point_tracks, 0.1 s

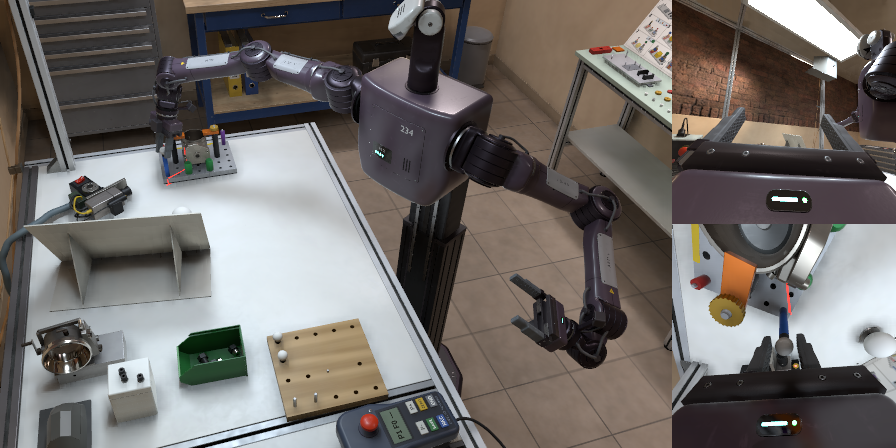R -556 -233 2025, -21 85 48, 73 47 -50, 35. L 378 158 1310, -79 -55 -27, 19 -64 75, 110. Base. Camera 1282, 3 -76 -65
0: (165.5, 115.8, 1.967)
1: (157.4, 147.0, 2.039)
2: (167.5, 154.0, 2.011)
10: (556.6, 327.9, 1.342)
11: (515.7, 277.0, 1.358)
12: (517.4, 322.4, 1.261)
base: (0.000, 0.000, 0.000)

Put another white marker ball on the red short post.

0: (165.8, 115.5, 1.966)
1: (157.6, 146.7, 2.038)
2: (167.7, 153.8, 2.010)
10: (557.0, 328.0, 1.342)
11: (516.1, 277.0, 1.359)
12: (517.8, 322.5, 1.262)
